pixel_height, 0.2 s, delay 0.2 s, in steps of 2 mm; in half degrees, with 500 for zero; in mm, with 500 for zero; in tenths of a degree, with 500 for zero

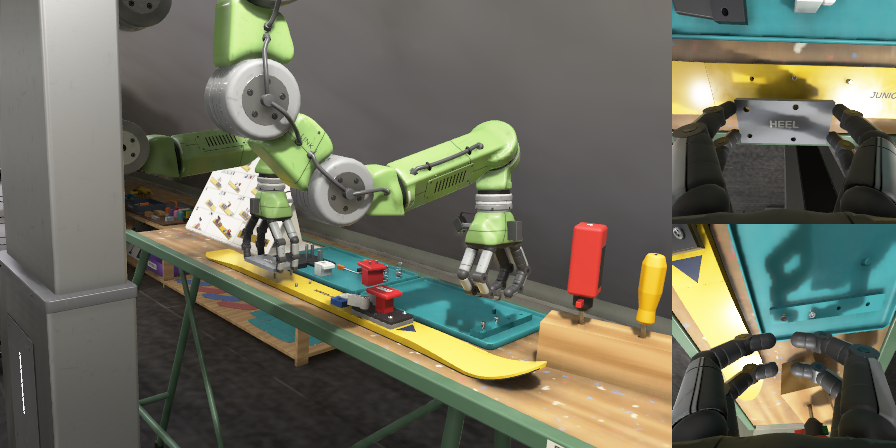R 281 315 952, 6 99 -12, 83 1 56, 14, tips 18 -15 130, 18 15 130, -18 14 130, -18 -15 130. L -129 334 1225, 0 100 0, 65 0 -76, 106, tips 18 62 147, 18 -61 147, -18 -61 147, -18 61 146. Base. Camera 1249, 1 20 98, 100 -4 0

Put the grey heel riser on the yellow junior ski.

R493298467500500500501t500500500i500500501m500500501r500500501 L272257457500500500485t500496501i500508501m500508501r500490501 B500500500
